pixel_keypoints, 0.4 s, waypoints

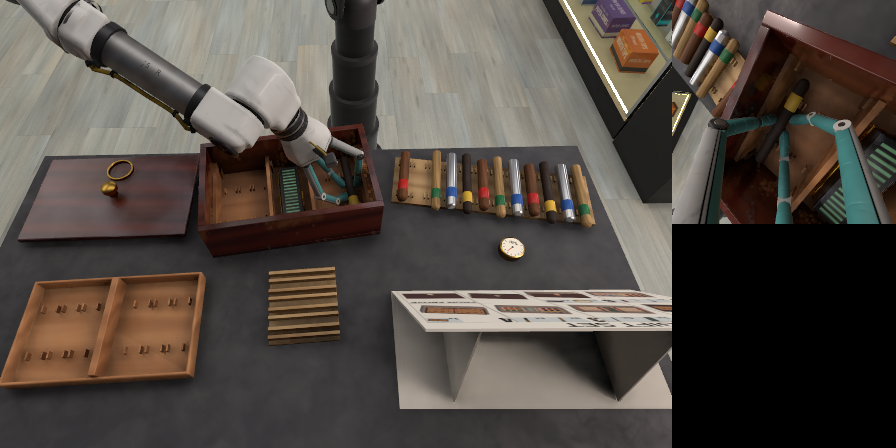R 23 -74 817, 45 41 79, -88 36 32, 21, tips 0 -19 199, 14 8 199, -13 8 199. Base. Camera 1541, -2 -53 -85

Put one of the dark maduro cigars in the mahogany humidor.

R481395501518439502502449500t500500500i501499500m500500500 B500500500
